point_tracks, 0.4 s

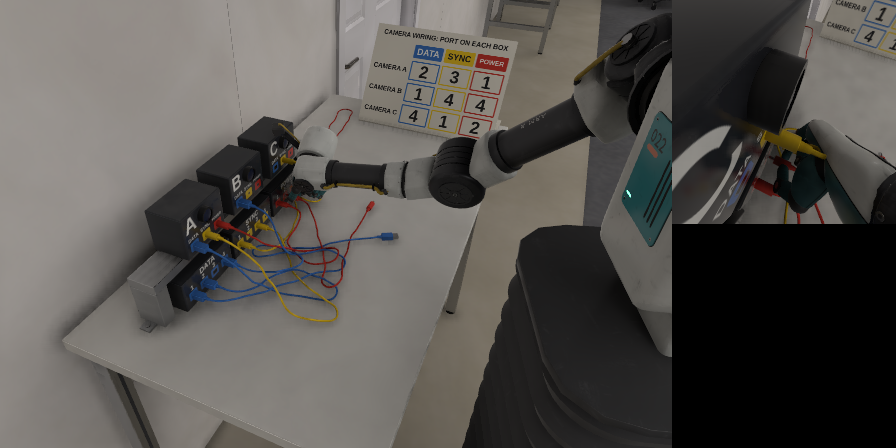R -101 -59 1211, -47 74 49, 37 -34 87, 1, tips 17 34 106, 18 56 109, 7 44 66, -10 42 59, -21 41 53. Base. Camera 722, 1 -79 -62
0: (315.4, 159.6, 1.153)
1: (291.6, 200.2, 1.202)
2: (295.4, 197.7, 1.220)
3: (0.017, 0.034, 0.106)
4: (0.018, 0.056, 0.109)
5: (0.007, 0.044, 0.066)
6: (-0.010, 0.042, 0.059)
7: (-0.021, 0.041, 0.053)
base: (0.000, 0.000, 0.000)

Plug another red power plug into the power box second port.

0: (313.2, 158.9, 1.152)
1: (289.8, 199.5, 1.203)
2: (293.5, 197.0, 1.220)
3: (0.018, 0.040, 0.104)
4: (0.019, 0.049, 0.105)
5: (0.007, 0.045, 0.064)
6: (-0.010, 0.043, 0.057)
7: (-0.022, 0.042, 0.052)
